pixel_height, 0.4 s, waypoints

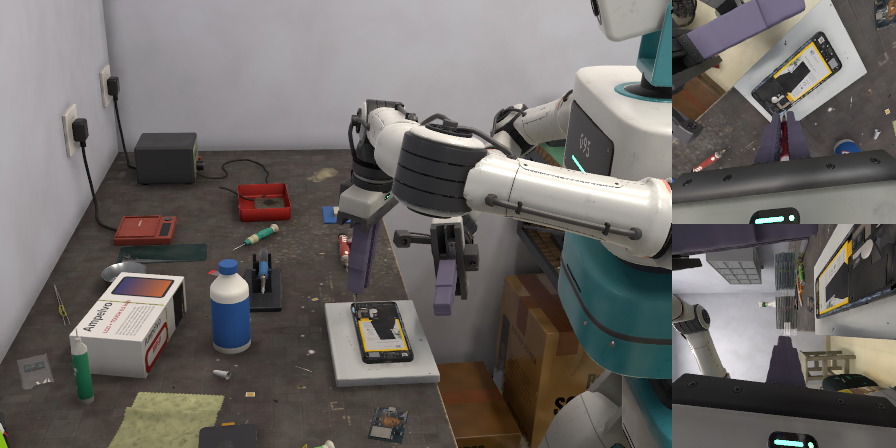R 160 560 978, -20 5 -98, 17 99 2, 0. L 42 570 1066, -10 99 4, -44 -1 -90, 11. Base. Camera 646, 0 41 91, 100 -1 0

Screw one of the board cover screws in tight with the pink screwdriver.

R442304086500500500501 L358279077500394501489 B500500500
